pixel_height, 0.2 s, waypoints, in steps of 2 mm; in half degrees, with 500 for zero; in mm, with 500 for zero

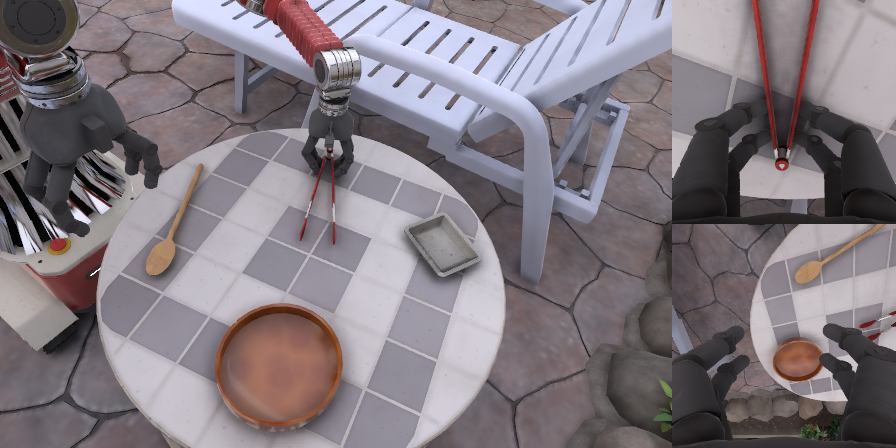R -244 427 371, 0 100 0, 59 0 81, 81, tips 18 -49 147, 18 49 146, -18 49 146, -18 -49 146. L 40 711 740, -1 100 -8, -100 0 9, 28, tips 18 21 147, 18 -23 147, -18 -19 147, -18 16 147. Camera 1092, 7 78 63, 100 -8 0

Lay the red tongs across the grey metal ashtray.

R106194332500500500501t500500500i500500500m500500500r500500500 L326165190500500500472t500472487i500540479m500540478r500464478
